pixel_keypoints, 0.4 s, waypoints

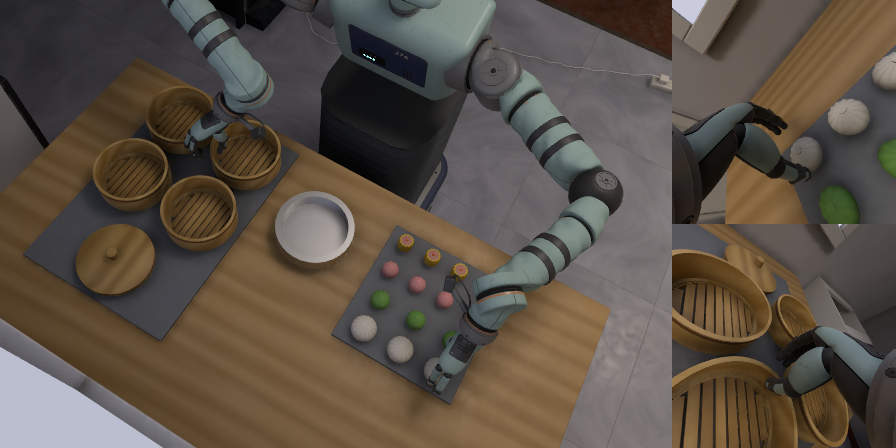R -264 -152 1216, -7 44 89, -97 19 -17, 28, tips 13 19 104, 18 60 105, 3 60 106. L 193 261 1065, -7 44 89, 50 -76 42, 62, tips 13 -2 105, 18 -76 106, 4 -77 105. Base. Camera 1916, 7 -44 -89

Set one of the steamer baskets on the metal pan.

R369354528389400526363407525t500500500i500500500m500500500 L621686500614681501593742499t500500500i500500500m500500500 B500500500
